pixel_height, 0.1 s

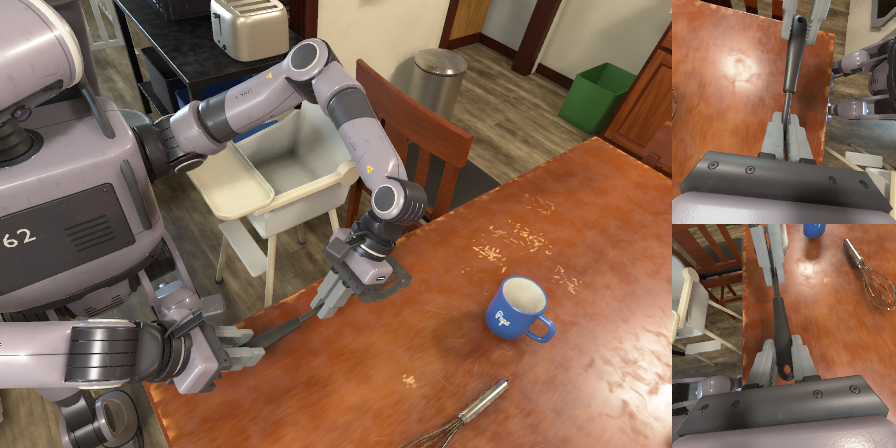R -88 573 288, 59 70 40, 57 -1 -82, 24. L 22 577 364, -45 84 -30, -57 -1 82, 8. Camera 703, 5 73 68, 100 -7 0

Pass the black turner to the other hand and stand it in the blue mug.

R246346130500500500536 L323305126500500500492
